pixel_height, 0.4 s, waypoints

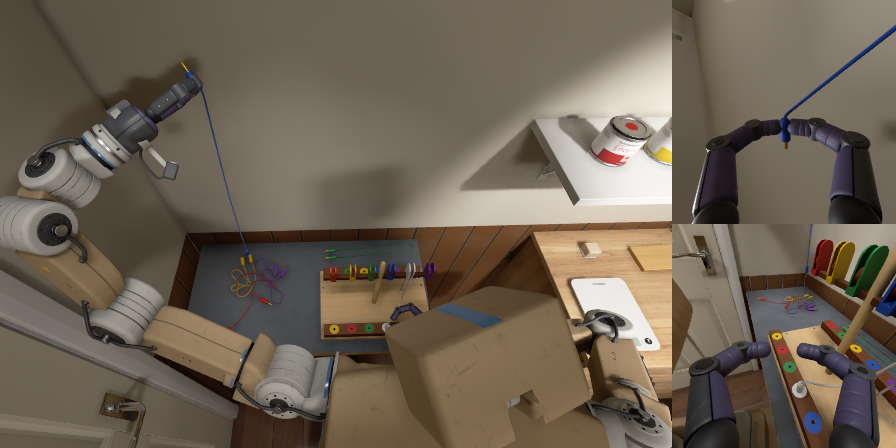R 137 855 285, -91 29 28, 30 0 95, 27, tips 0 -22 130, 0 21 131. L -202 298 471, 72 -20 66, -43 62 65, 4, tips 0 12 128, 0 -9 129. Base. Camera 1012, 0 82 57, 100 0 0

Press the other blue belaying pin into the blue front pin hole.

Rt500499500i500501500 L199077718496504494496t500484488i500525480 B500500500
